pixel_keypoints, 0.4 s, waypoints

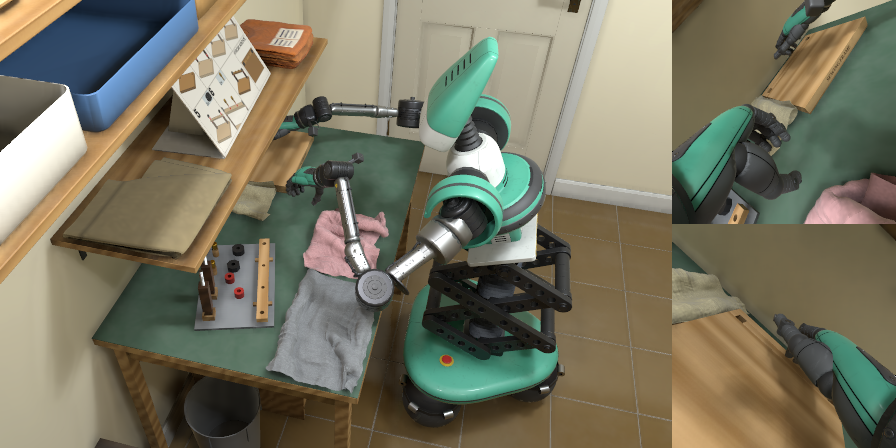R -217 -249 2095, -40 68 61, -92 -29 -28, 0, tips 65 96 80, 23 80 105, 4 84 111, -13 78 106, -32 69 91. L -83 -83 1858, -14 65 75, 69 60 -39, 42, tips 15 -18 124, 21 -75 126, 4 -75 125, -13 -75 122, -27 -78 109. Base. Camera 1286, 0 -74 -67

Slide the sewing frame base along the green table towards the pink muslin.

R428347510419391509413388509t500500500i500500500m500500500r500500500l500500500 L475412500t501501500i500501500m500500500r500500500l500500500 B500500500
